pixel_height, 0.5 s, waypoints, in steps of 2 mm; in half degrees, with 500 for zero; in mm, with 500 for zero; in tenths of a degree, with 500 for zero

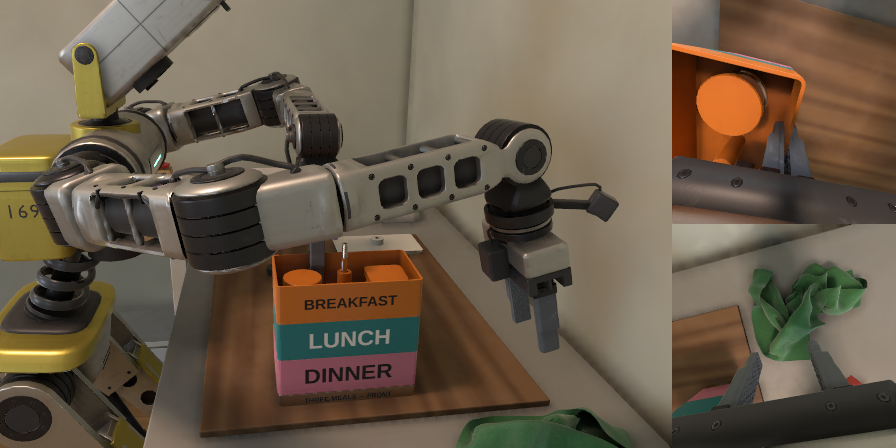R 231 326 581, 25 97 4, 15 0 -99, 56. L -24 364 799, 0 100 0, -15 0 99, 3. Base. Camera 1310, 1 34 94, 100 -2 0

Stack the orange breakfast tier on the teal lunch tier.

R533324492 L315272473500500500512 B500500500
